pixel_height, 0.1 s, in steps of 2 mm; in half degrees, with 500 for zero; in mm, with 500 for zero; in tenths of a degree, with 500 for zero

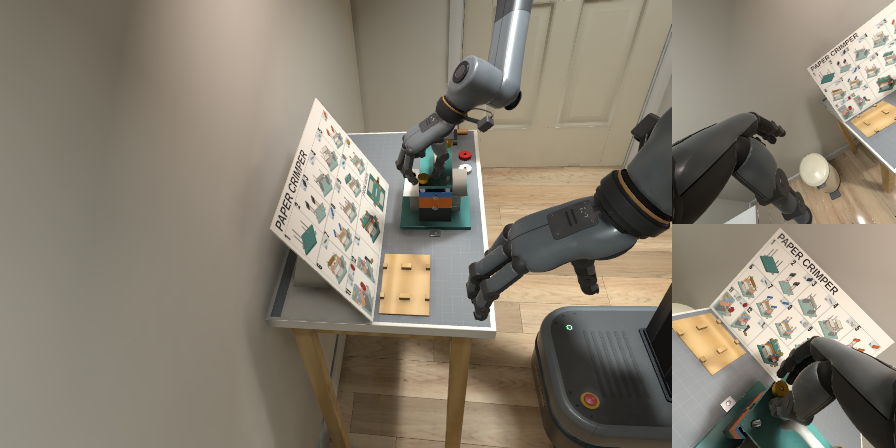R 100 661 812, 2 100 1, -100 2 -9, 30, tips 17 23 124, 26 70 125, 6 71 124, -13 41 67. L 161 450 337, 0 100 0, 100 0 -9, 96, tips 17 13 122, 29 -106 123, 6 -107 125, -18 -107 121. Base. Camera 1609, -9 69 72, 99 14 0

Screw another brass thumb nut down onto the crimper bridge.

R423173475501458493500t500500500i500500500m500501500r500500500 L532285579500500500500
